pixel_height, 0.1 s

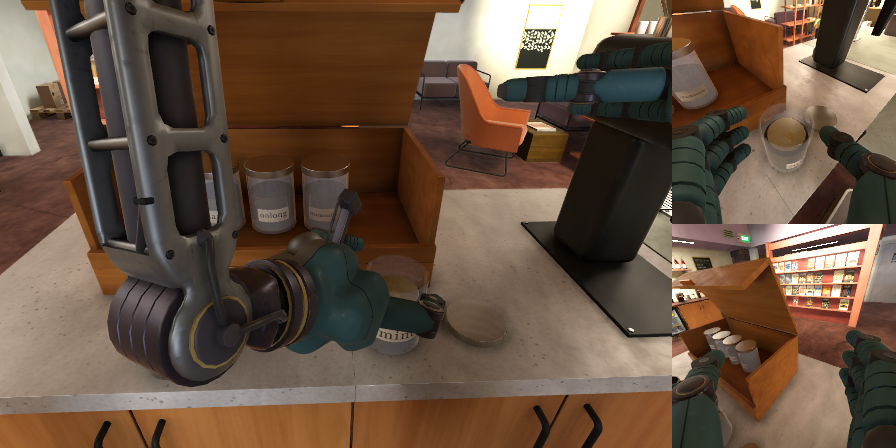R 343 100 589, -60 17 78, 80 7 60, 202, tips 0 -119 232, 37 116 235, 0 116 235, -37 116 235. L 76 361 437, 54 48 69, 79 1 -61, 123, tips 0 77 232, 37 -74 235, 0 -74 235, -37 -74 235. Camera 487, 0 51 86, 100 0 0

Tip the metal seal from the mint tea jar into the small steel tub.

R558086387500500500500 L387291100500500500501t500501500i500500500m500500500r500500500
